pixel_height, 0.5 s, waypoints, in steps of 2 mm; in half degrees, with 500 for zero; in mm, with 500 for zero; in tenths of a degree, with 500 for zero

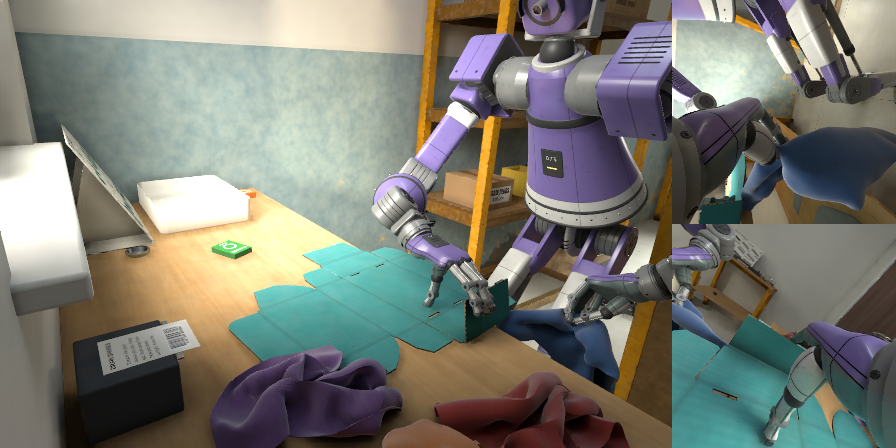R 226 379 665, 22 91 -35, 50 -41 -77, 96, tips 9 -27 116, 21 109 123, 4 109 123, -13 110 120. L 484 450 722, -58 81 -7, 12 0 -99, 0, tips -2 -46 120, 20 -40 122, 9 -53 128, -13 -48 123. Base. Camera 1155, 1 33 94, 100 -2 0

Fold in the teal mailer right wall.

R456310381497499498499t504497497i500499500m500500500r500501500 L538330334501481503500t520475489i499510494m495515492r501502499 B500500500
